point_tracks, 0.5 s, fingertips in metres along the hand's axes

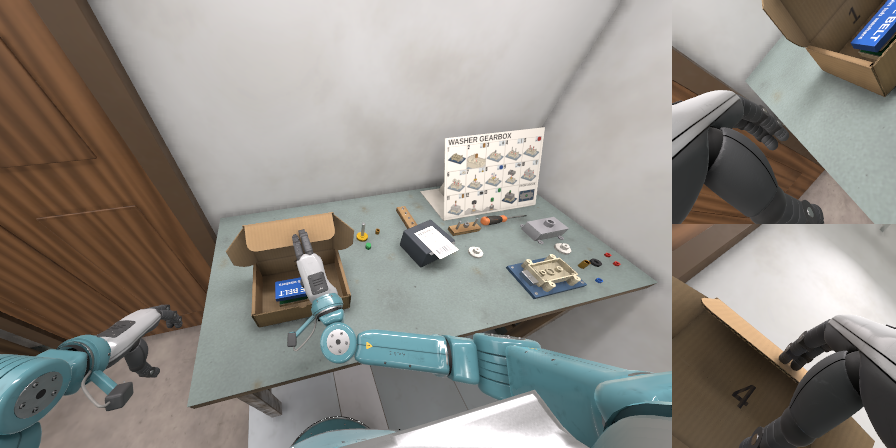R -84 75 571, -31 -30 90, -15 -92 -35, 84, tips 16 -5 124, 21 92 127, 4 96 125. L -341 242 459, 0 70 71, 5 71 -70, 73, tips 15 -3 124, 21 -90 125, 4 -91 125. Base. Head -12 45. Camera 628, 0 -71 -71
0: (311.7, 278.1, 0.462)
1: (305.0, 271.3, 0.589)
2: (296.5, 234.1, 0.552)
3 thumb: (0.016, -0.005, 0.124)
4 index: (0.021, 0.092, 0.127)
5 middle: (0.004, 0.096, 0.125)
10: (124.9, 320.0, 0.374)
11: (151.8, 371.6, 0.427)
12: (174.1, 321.0, 0.492)
13 thumb: (0.015, -0.003, 0.124)
14 index: (0.021, -0.090, 0.125)
15 middle: (0.004, -0.091, 0.125)
base: (0.000, 0.000, 0.000)
head: (-0.218, 0.789)

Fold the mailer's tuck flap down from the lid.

0: (312.3, 278.1, 0.463)
1: (306.1, 273.6, 0.590)
2: (297.2, 235.7, 0.557)
4 index: (0.020, 0.093, 0.126)
5 middle: (0.004, 0.098, 0.125)
10: (125.1, 319.9, 0.374)
11: (151.9, 371.5, 0.427)
12: (174.3, 320.9, 0.492)
head: (-0.220, 0.789)
